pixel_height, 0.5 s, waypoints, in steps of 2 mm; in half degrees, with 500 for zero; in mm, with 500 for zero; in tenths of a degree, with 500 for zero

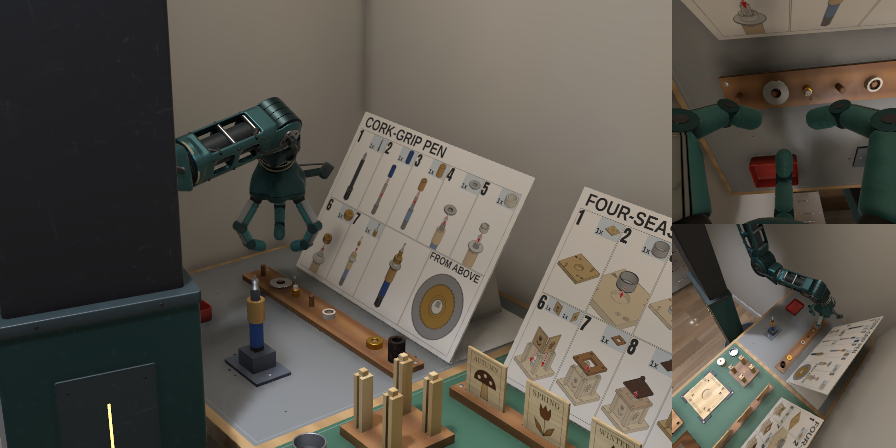R -94 696 1597, -1 100 -2, 1 -2 -100, 48, tips 0 -32 136, 28 16 136, -28 16 136. Base. Camera 1584, 0 38 93, 100 0 0

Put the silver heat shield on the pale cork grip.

R280268421502493499499t500500500i499499500m500500500 B500500500
